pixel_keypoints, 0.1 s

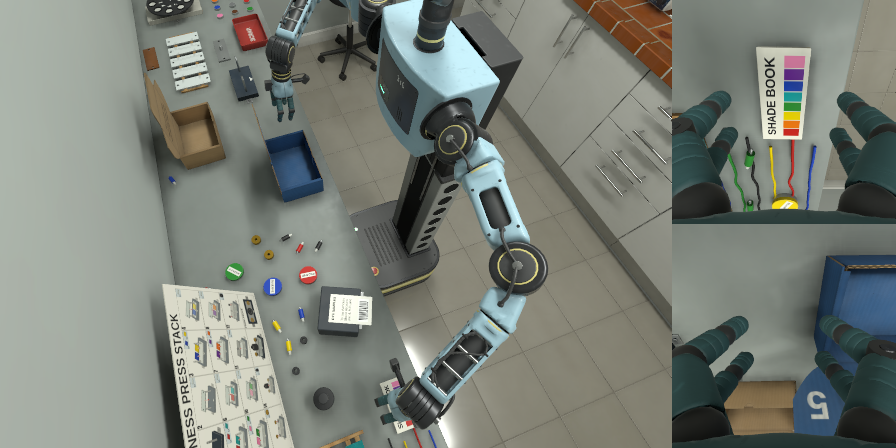R -185 -393 1203, -11 49 87, 33 84 -43, 59, tips 18 -37 131, 19 38 131, -19 37 131, -19 -37 131. L 159 432 852, 1 45 89, 95 -29 13, 89, tips 19 52 131, 19 -52 131, -19 -52 131, -19 53 131. Base. Camera 1883, -2 -45 -89

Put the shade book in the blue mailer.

R445285500443314502449343498t500501500i500500500m500501500r500500500 L572769513582757510545779512t500495500i500505500m500505500r500496500 B500500500
